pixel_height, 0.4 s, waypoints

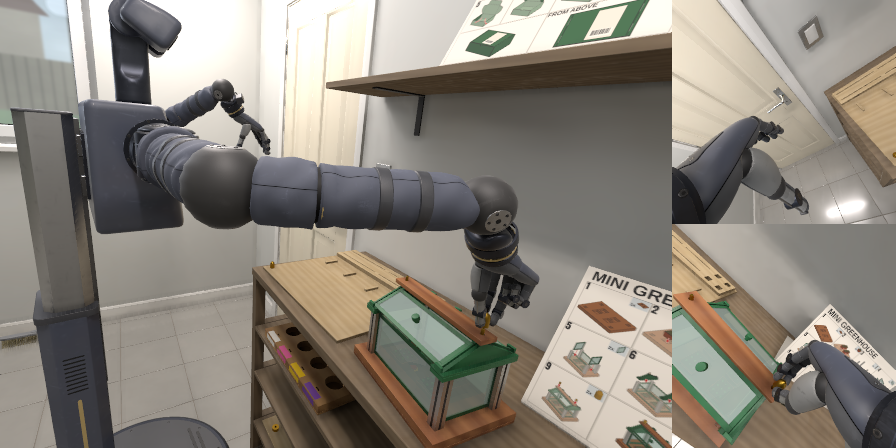R 263 268 488, 1 100 0, 78 -1 63, 7, tips 16 34 124, 24 56 125, 6 57 126, -10 43 56, -22 42 51. L -297 96 1269, 0 100 0, -79 0 -61, 96, tips 15 12 123, 21 -106 124, 4 -106 125, -13 -107 122, -28 -104 102. Base. Camera 484, 2 26 96, 100 -8 0

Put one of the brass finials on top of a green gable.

R483321206500500500493t501512496i498494498m500493497r500500500l501500500 L252150388 B500500500
